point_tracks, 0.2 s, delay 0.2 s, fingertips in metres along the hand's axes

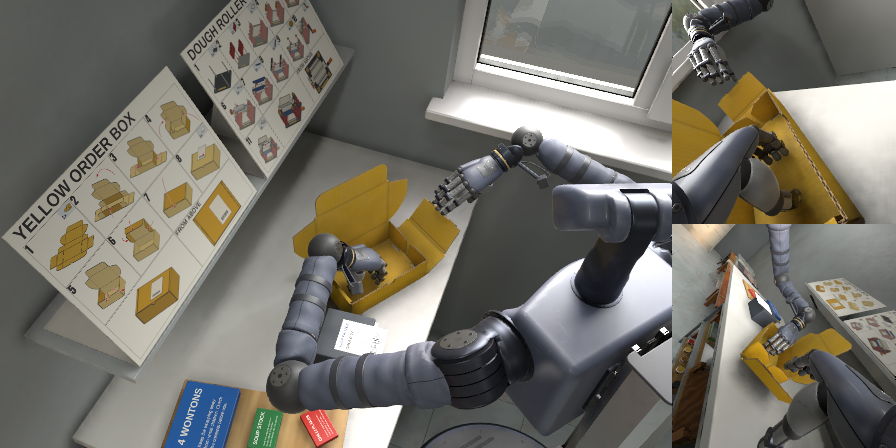R 297 -48 1585, -45 57 69, -71 24 -66, 96, tips 15 -12 123, 20 102 126, 4 106 125, -12 106 122, -28 101 104. L 70 144 1548, -2 61 79, -86 39 -32, 50, tips 15 -14 125, 21 -79 126, 4 -79 125, -13 -80 122, -28 -82 109. Base. Camera 1286, 0 -65 -76
0: (486.2, 172.8, 1.502)
1: (469.9, 198.5, 1.623)
2: (442.1, 208.8, 1.546)
3 thumb: (0.015, -0.012, 0.123)
4 index: (0.020, 0.102, 0.126)
5 middle: (0.004, 0.106, 0.125)
6 ring: (-0.012, 0.106, 0.122)
7 little: (-0.028, 0.101, 0.104)
10: (367.5, 254.6, 1.453)
11: (351.9, 289.5, 1.536)
12: (376.7, 277.3, 1.559)
13 thumb: (0.015, -0.014, 0.125)
14 index: (0.021, -0.079, 0.126)
15 middle: (0.004, -0.079, 0.125)
16 ring: (-0.013, -0.080, 0.122)
17 little: (-0.028, -0.082, 0.109)
base: (0.000, 0.000, 0.000)

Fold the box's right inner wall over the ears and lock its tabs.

0: (485.1, 171.8, 1.503)
1: (468.7, 197.6, 1.619)
2: (445.2, 207.0, 1.560)
3 thumb: (0.015, 0.004, 0.124)
4 index: (0.021, 0.092, 0.126)
5 middle: (0.004, 0.091, 0.125)
6 ring: (-0.012, 0.092, 0.122)
7 little: (-0.028, 0.093, 0.108)
10: (364.9, 262.2, 1.472)
11: (349.6, 296.9, 1.554)
12: (374.7, 284.4, 1.578)
13 thumb: (0.018, -0.013, 0.126)
15 middle: (0.004, -0.080, 0.125)
base: (0.000, 0.000, 0.001)
